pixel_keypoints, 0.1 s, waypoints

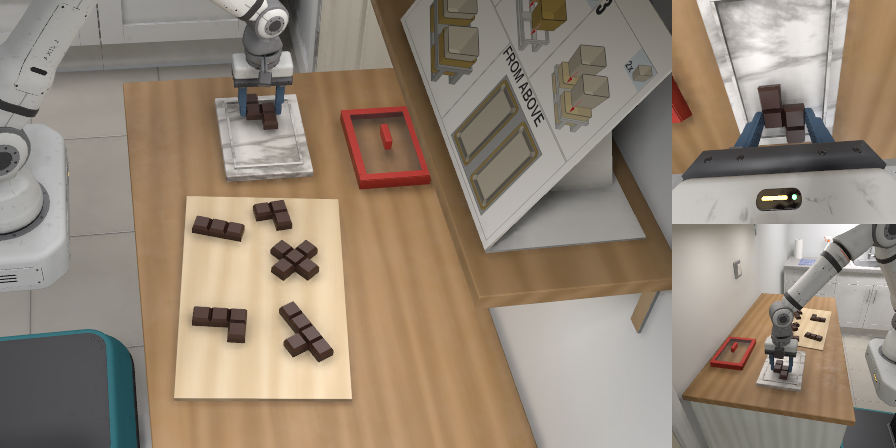R -147 -227 2111, -8 67 73, -98 7 -18, 58. Base. Camera 2303, 8 -68 -73

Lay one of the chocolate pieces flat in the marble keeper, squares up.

R426259505442329504405332504 B500500500
